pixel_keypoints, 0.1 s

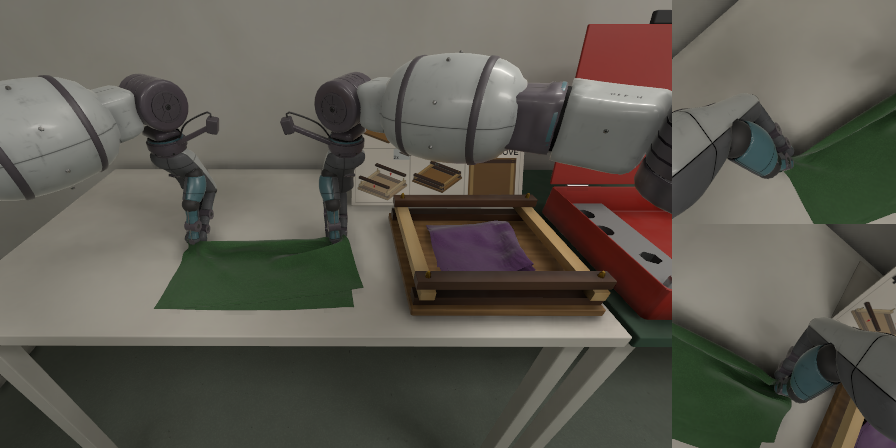R -3 19 649, 0 100 1, 0 -1 100, 0, tips 21 45 154, 29 63 155, 6 62 154. L -280 20 649, 0 100 0, 0 0 -100, 0, tips 22 -46 154, 30 -62 155, 6 -60 154. Base. Head 0 35. Camera 431, 0 -81 -58

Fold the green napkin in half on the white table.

R497422540497507543497506542t502520493i500487495m501496498 L367423541365507543368507541t501480493i499513495m500504498 E500500
